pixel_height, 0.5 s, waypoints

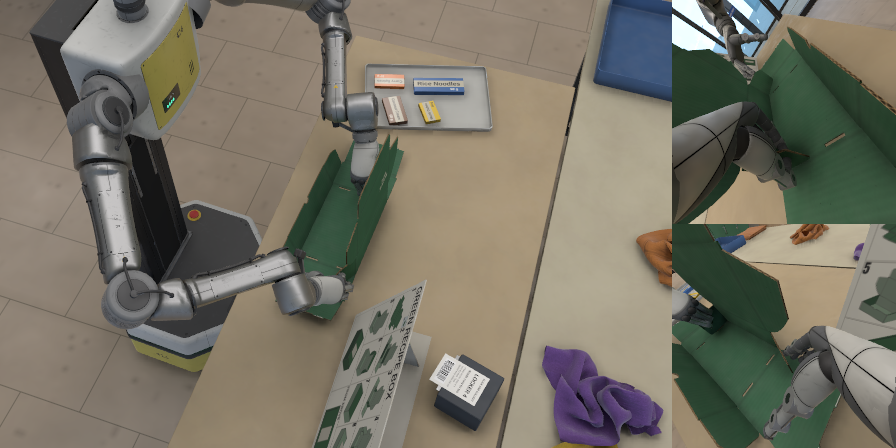R -27 1632 925, -26 71 65, 94 33 1, 104, tips 9 -10 133, 24 109 136, 6 112 135, -11 113 131. L 99 1677 1216, 28 96 -6, 21 0 98, 0, tips 17 -35 120, 21 -50 119, 7 -49 66, -11 -47 60. Base. Camera 1713, 1 83 55, 100 -1 0

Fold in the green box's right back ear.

R312254077499527502499t500500500i501507498m500500500r501501500 L367192021500499501500t502475491i504518487m500501502r500501500 B500500500
